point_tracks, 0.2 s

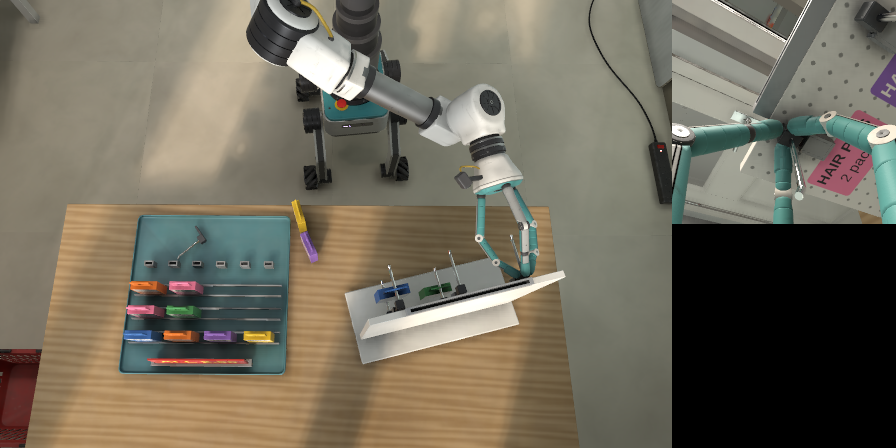R 319 79 856, 24 96 -12, -2 12 99, 8, tips 0 -8 198, 9 5 198, -12 6 198. Base. Camera 1139, 0 -30 -95
0: (502.1, 202.1, 0.870)
1: (525.1, 269.2, 0.842)
2: (518.6, 269.7, 0.870)
3: (0.000, -0.008, 0.198)
4: (0.009, 0.005, 0.198)
5: (-0.012, 0.006, 0.198)
base: (0.000, 0.000, 0.000)

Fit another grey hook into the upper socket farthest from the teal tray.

0: (500.7, 203.4, 0.878)
1: (522.8, 269.9, 0.853)
2: (518.3, 270.4, 0.872)
3: (0.000, -0.005, 0.197)
4: (-0.011, 0.002, 0.191)
5: (0.009, 0.002, 0.191)
